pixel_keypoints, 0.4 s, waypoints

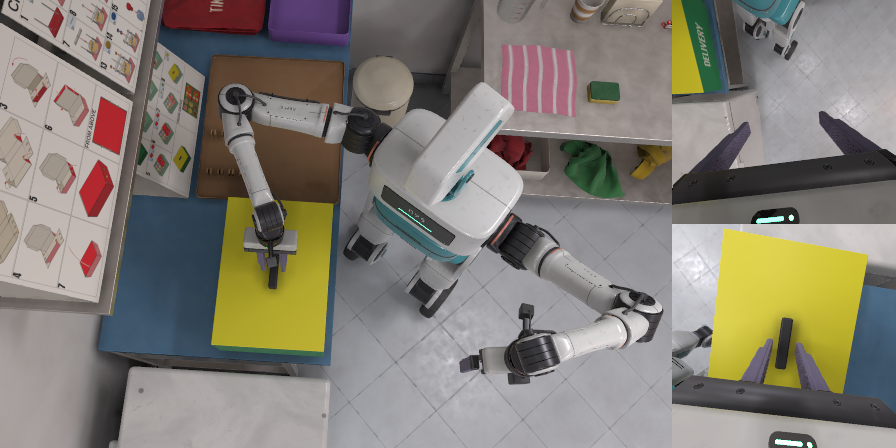R -167 111 1663, -4 49 87, -100 -6 -1, 41. L 339 299 1322, -3 29 96, 100 -3 4, 128. Base. Camera 1836, 3 -29 -96

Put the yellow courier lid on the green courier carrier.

R433512465453547467418543468 L675702500 B500500500
